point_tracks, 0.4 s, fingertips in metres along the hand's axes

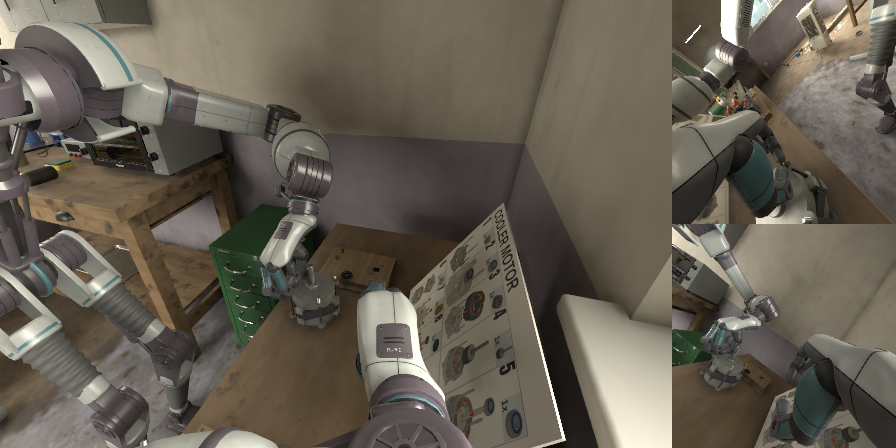R 62 164 439, 11 42 90, 7 -91 41, 19, tips 24 31 133, 25 86 135, 8 54 93. L -94 145 664, 19 89 42, 53 -45 71, 0, tips 24 -45 133, 27 -73 136, 9 -55 81. Base. Camera 535, -4 -86 -51
0: (380.4, 327.8, 0.330)
1: (377.8, 351.8, 0.431)
2: (378.2, 322.9, 0.447)
3 thumb: (0.024, 0.031, 0.133)
4 index: (0.025, 0.086, 0.135)
5 middle: (0.008, 0.054, 0.093)
10: (277.0, 242.4, 0.614)
11: (294.6, 287.1, 0.671)
12: (288.8, 292.7, 0.657)
13 thumb: (0.024, -0.045, 0.133)
14 index: (0.027, -0.073, 0.136)
15 middle: (0.009, -0.055, 0.081)
base: (0.000, 0.000, 0.000)

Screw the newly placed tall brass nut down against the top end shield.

0: (380.4, 327.7, 0.330)
1: (377.8, 351.8, 0.431)
2: (378.2, 322.8, 0.447)
3 thumb: (0.024, 0.030, 0.133)
5 middle: (0.008, 0.055, 0.093)
10: (275.0, 244.3, 0.607)
11: (292.6, 284.7, 0.677)
12: (291.8, 292.0, 0.657)
13 thumb: (0.024, -0.043, 0.133)
14 index: (0.027, -0.076, 0.136)
15 middle: (0.009, -0.056, 0.082)
